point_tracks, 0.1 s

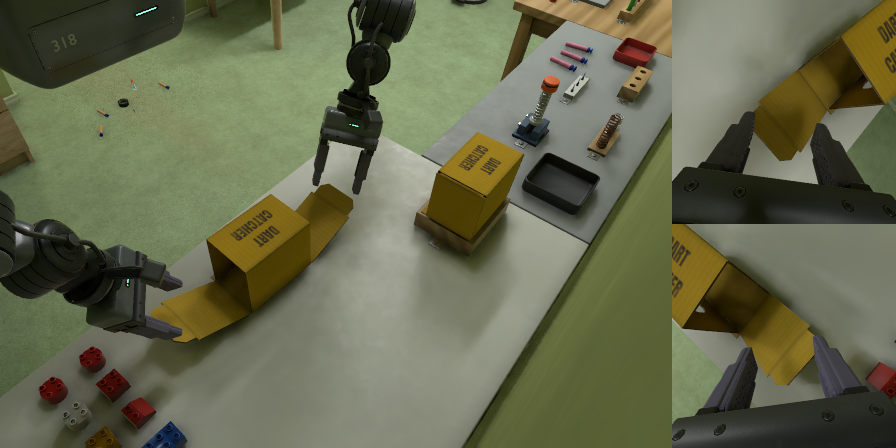R -236 119 736, 40 39 83, 13 87 -47, 62. L 2 -74 916, -24 91 35, -97 -20 -16, 62. Base. Camera 742, 4 -65 -76
0: (103.0, 281.9, 0.636)
1: (168.7, 280.2, 0.755)
2: (167.7, 335.0, 0.716)
10: (353.3, 114.2, 0.874)
11: (313.3, 175.9, 0.909)
12: (358.3, 185.7, 0.922)
base: (0.000, 0.000, 0.000)

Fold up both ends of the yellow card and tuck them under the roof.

0: (99.1, 280.7, 0.640)
1: (176.3, 282.4, 0.750)
2: (158.2, 338.5, 0.718)
10: (350.9, 112.9, 0.880)
11: (317.4, 179.6, 0.899)
12: (359.0, 182.1, 0.935)
